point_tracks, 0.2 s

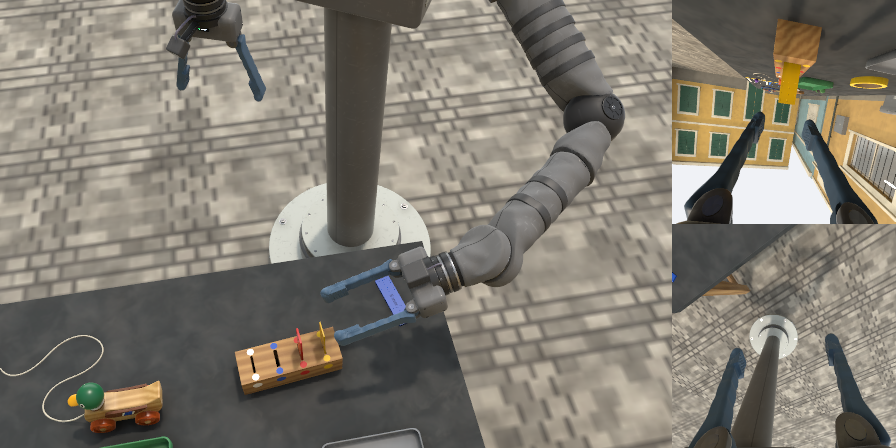R -201 -241 1122, 0 57 82, -98 -16 11, 124. L 4 141 996, -93 37 5, 28 78 -56, 60. Camera 1844, 0 -57 -82
0: (209.1, 28.7, 1.023)
1: (259.9, 90.5, 1.114)
2: (180.7, 79.4, 1.130)
10: (409.8, 285.7, 0.990)
11: (345.0, 336.4, 0.973)
12: (330.4, 292.1, 1.018)

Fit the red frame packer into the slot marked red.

0: (209.2, 28.8, 1.023)
1: (260.0, 90.6, 1.114)
2: (180.7, 79.4, 1.130)
10: (416.5, 280.5, 0.982)
11: (351.0, 331.2, 0.965)
12: (336.2, 286.7, 1.009)
